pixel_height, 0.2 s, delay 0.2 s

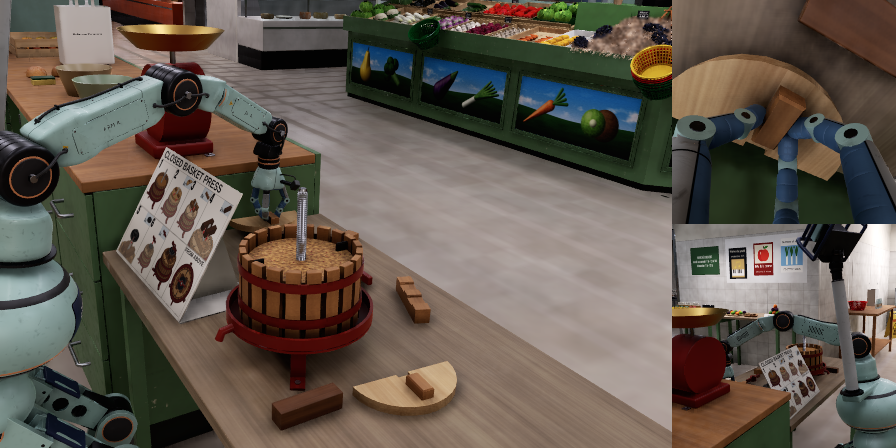R -166 648 1694, -2 100 5, -87 1 -49, 15, tips 0 -26 147, 6 8 142, -7 8 142. Base. Camera 701, 2 37 93, 100 -4 0

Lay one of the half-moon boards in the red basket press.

R268196119506539491486t500527486i499480493m500481495 B500500500
